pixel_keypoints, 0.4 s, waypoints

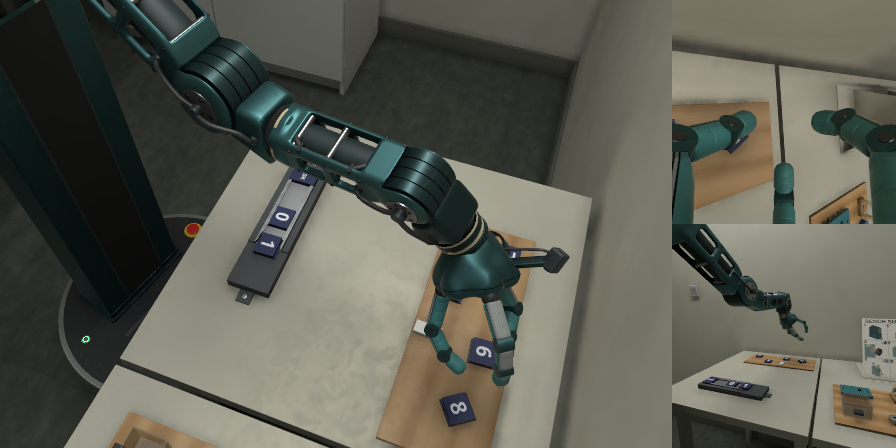R 181 164 734, 18 97 19, -76 26 -60, 53, tips 0 -35 153, 30 17 153, -30 17 153. Camera 1606, 0 -59 -81

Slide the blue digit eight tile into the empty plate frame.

R622618601651729594619762603t500500500i500500500m500499500
